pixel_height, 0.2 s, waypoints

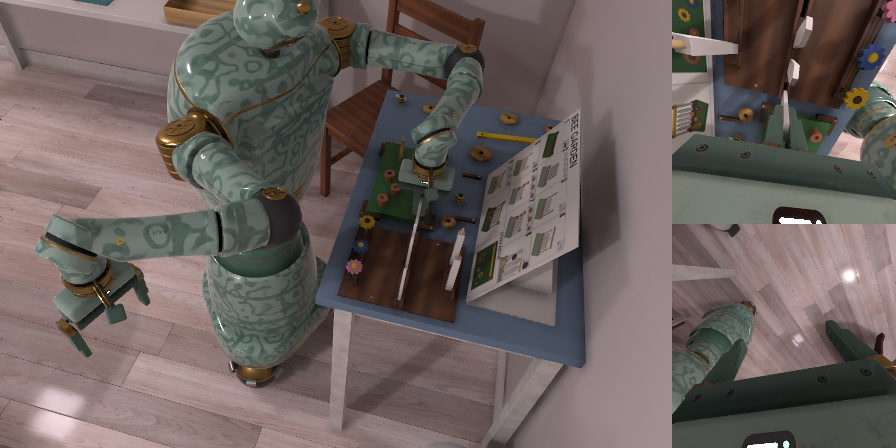R -343 811 473, 0 100 0, -59 0 -81, 110. L 212 927 843, 0 100 -1, -97 0 26, 5. Base. Camera 1038, 2 76 65, 100 -3 0

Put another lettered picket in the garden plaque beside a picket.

R114321227 L424186145501500500495
